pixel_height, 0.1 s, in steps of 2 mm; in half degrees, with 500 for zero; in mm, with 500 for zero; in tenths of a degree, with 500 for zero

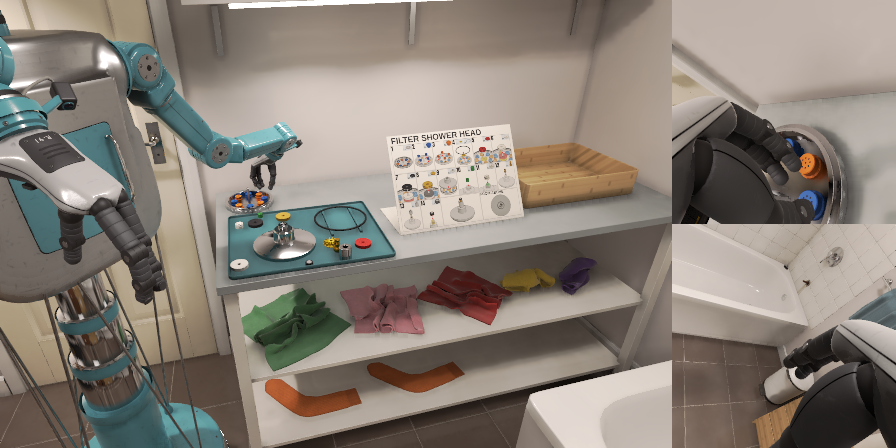R -229 236 364, 0 100 0, 88 0 -48, 96, tips 15 -12 123, 21 106 124, 4 106 125. L -265 604 1439, 0 100 0, 89 0 -46, 24, tips 15 -28 124, 24 -67 125, 6 -66 126. Base. Camera 1465, -1 47 88, 100 3 0

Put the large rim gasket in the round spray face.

R109267614 L276186436500517500491t500500501i500501500m500502499 B500500500
